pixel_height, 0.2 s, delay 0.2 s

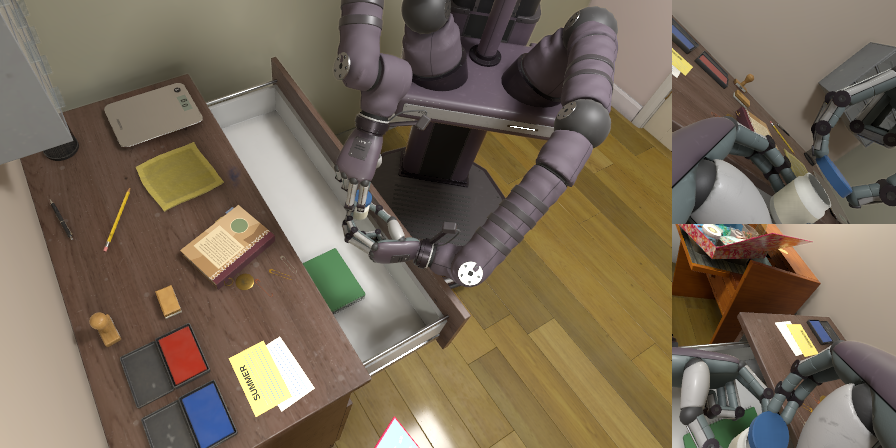R 100 816 599, 0 100 0, -38 0 -93, 33, tips 15 14 140, 24 62 140, 7 62 141, -9 37 57, -23 35 52. L 105 876 602, -58 0 81, 81 0 58, 33, tips 16 -17 140, 23 -66 140, 7 -66 141, -9 -37 57, -23 -36 52. Camera 1171, 5 84 54, 100 -6 0

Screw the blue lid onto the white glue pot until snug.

R362195352500499500485t501520497i498491497m500489496r500500500l500500500 L360211295500500500485t502473493i498516495m500511496r500500500l500500500
